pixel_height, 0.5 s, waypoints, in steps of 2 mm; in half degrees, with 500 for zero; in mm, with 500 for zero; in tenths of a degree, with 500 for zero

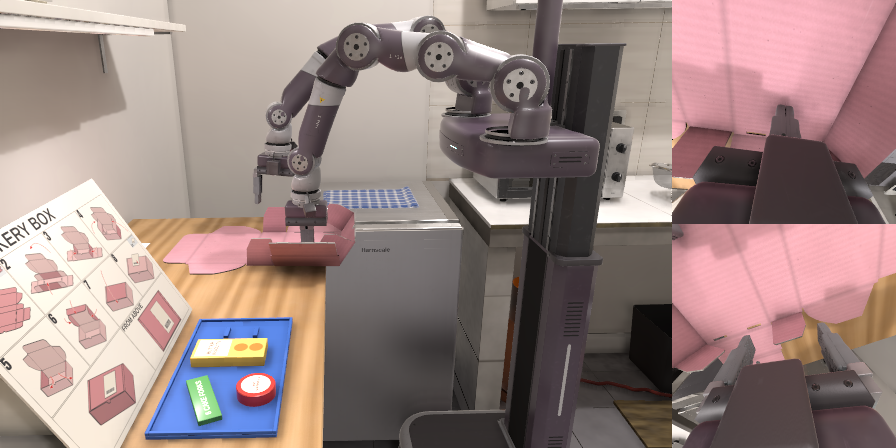R -164 385 1340, -7 100 -1, -98 -7 17, 91. L -73 463 1163, 0 100 0, 100 0 -4, 0. Base. Camera 1378, 0 32 95, 100 1 0

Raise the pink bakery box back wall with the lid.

R274211481502500500500 L308254453500500500505 B500500500
